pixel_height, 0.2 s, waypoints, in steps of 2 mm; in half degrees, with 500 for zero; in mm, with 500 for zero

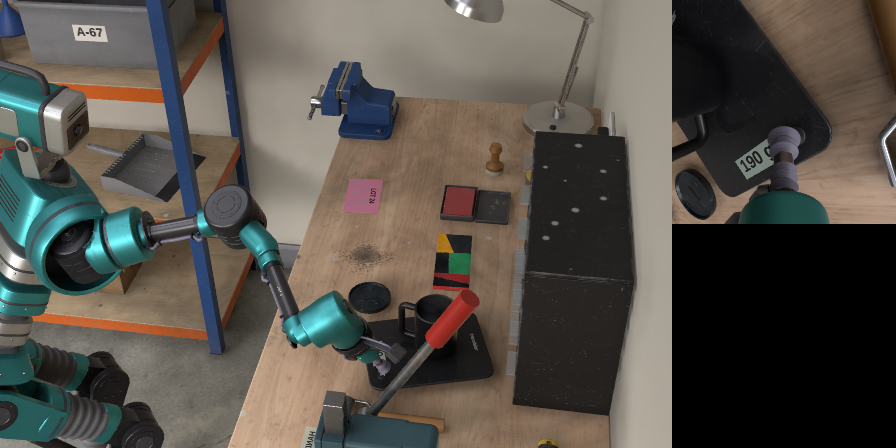R 24 1214 1153, 46 87 20, -31 36 -88, 40. Camera 2134, -3 61 79, 100 5 0

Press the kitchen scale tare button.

R386369456500500500500
